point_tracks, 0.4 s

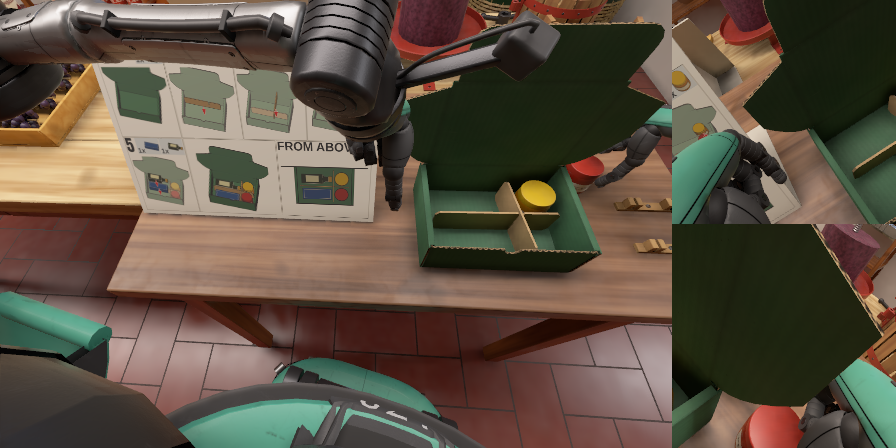R 427 -102 516, -15 56 81, -30 -81 50, 37, tips 15 10 125, 15 81 126, 6 44 75, -10 40 66, -21 39 60. L 73 -55 376, 21 65 73, -13 76 -64, 36, tips 15 -12 124, 15 -81 125, 6 -43 74, -10 -40 66, -22 -39 59. Base. Head 17 51. Camera 462, -4 -51 -86
0: (659.2, 99.7, 0.418)
1: (599.3, 175.0, 0.501)
2: (575.2, 151.1, 0.530)
3: (0.015, 0.010, 0.125)
4: (0.015, 0.081, 0.126)
5: (0.006, 0.044, 0.075)
6: (-0.010, 0.040, 0.066)
7: (-0.021, 0.039, 0.060)
10: (385.7, 82.8, 0.289)
11: (394.0, 194.4, 0.358)
12: (394.1, 164.4, 0.394)
13: (0.015, -0.012, 0.124)
14: (0.015, -0.081, 0.125)
15: (0.006, -0.043, 0.074)
16: (-0.010, -0.040, 0.066)
17: (-0.022, -0.039, 0.059)
base: (0.000, 0.000, 0.000)
head: (0.301, 0.899)

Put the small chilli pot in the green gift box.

0: (660.2, 98.8, 0.417)
1: (595.6, 170.1, 0.505)
2: (579.9, 154.6, 0.524)
3: (0.015, 0.016, 0.125)
4: (0.015, 0.074, 0.126)
5: (0.006, 0.044, 0.074)
6: (-0.010, 0.041, 0.065)
10: (385.8, 82.7, 0.289)
11: (394.1, 194.4, 0.358)
12: (394.2, 164.3, 0.394)
16: (-0.010, -0.040, 0.065)
17: (-0.021, -0.039, 0.059)
